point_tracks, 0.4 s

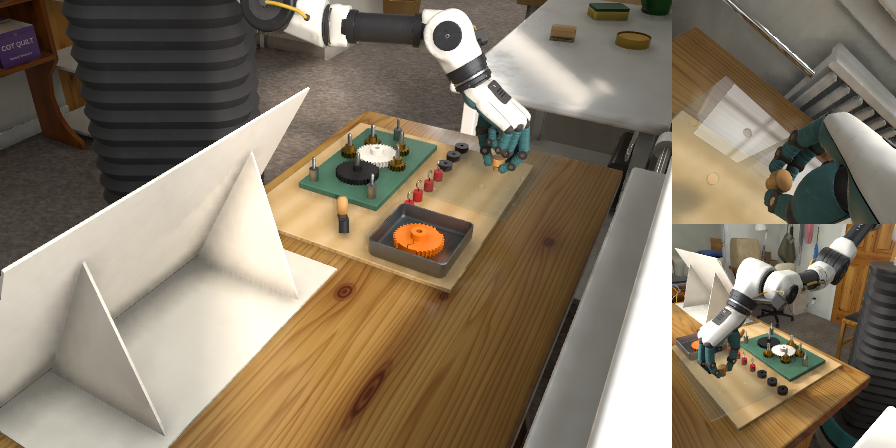R 268 -104 1033, -2 84 54, 86 29 -42, 13, tips 16 32 124, 24 61 125, 6 59 126, -10 40 60, -21 40 54. Base. Camera 550, 1 -83 -56
0: (509.3, 90.5, 0.968)
1: (487.5, 157.4, 1.040)
2: (506.7, 162.2, 1.026)
3: (0.016, 0.032, 0.124)
4: (0.024, 0.061, 0.125)
5: (0.006, 0.059, 0.126)
6: (-0.010, 0.040, 0.060)
7: (-0.021, 0.040, 0.054)
base: (0.000, 0.000, 0.000)

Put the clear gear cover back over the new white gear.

0: (494.8, 61.8, 0.956)
1: (476.7, 132.8, 1.024)
2: (488.8, 135.7, 1.015)
3: (0.015, 0.043, 0.121)
4: (0.023, 0.055, 0.123)
5: (0.006, 0.052, 0.123)
6: (-0.010, 0.041, 0.057)
7: (-0.021, 0.041, 0.052)
